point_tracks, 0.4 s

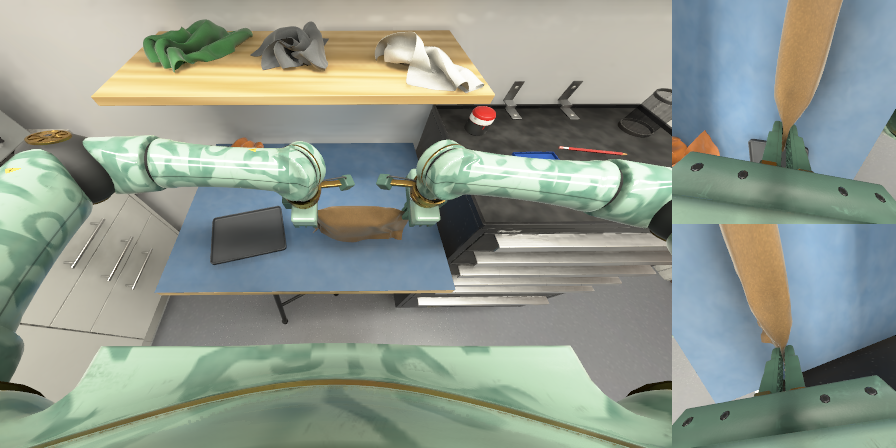R 175 -27 553, 0 28 96, 0 -96 28, 5. L -62 -25 552, 0 28 96, 0 96 -28, 7. Base. Head 0 58. Camera 1381, 0 -53 -85
0: (424.7, 192.3, 0.438)
1: (406.4, 217.1, 0.550)
2: (405.5, 207.4, 0.557)
10: (303.2, 193.2, 0.437)
11: (309.8, 218.3, 0.548)
12: (310.2, 207.8, 0.556)
base: (0.000, 0.000, 0.000)
head: (-0.001, 1.013)

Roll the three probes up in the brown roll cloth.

0: (424.0, 188.1, 0.441)
1: (405.0, 207.2, 0.559)
2: (404.5, 196.6, 0.562)
10: (303.4, 189.0, 0.441)
11: (310.2, 207.8, 0.558)
12: (310.3, 197.4, 0.561)
